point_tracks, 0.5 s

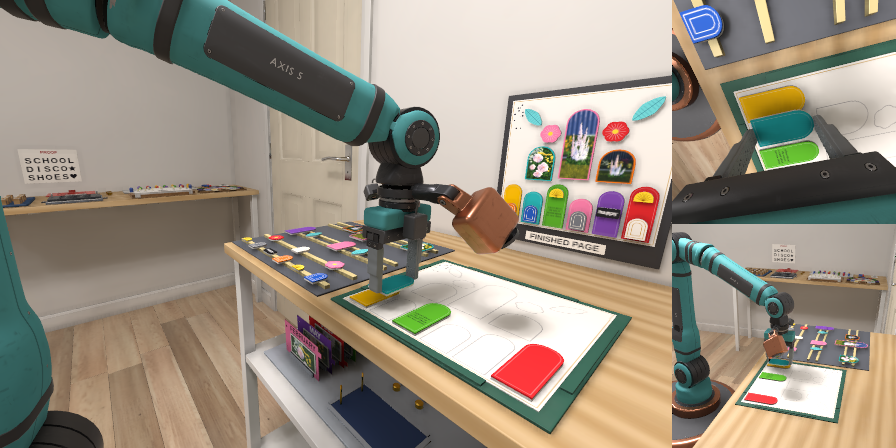R 98 89 522, -1 97 24, 79 -14 60, 79. Base. Camera 249, 1 -97 -23
0: (397.9, 205.5, 0.494)
1: (372.5, 283.8, 0.493)
2: (412.9, 269.7, 0.552)
base: (0.000, 0.000, 0.000)

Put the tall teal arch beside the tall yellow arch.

0: (400.0, 215.3, 0.475)
1: (375.2, 296.8, 0.473)
2: (414.5, 281.5, 0.530)
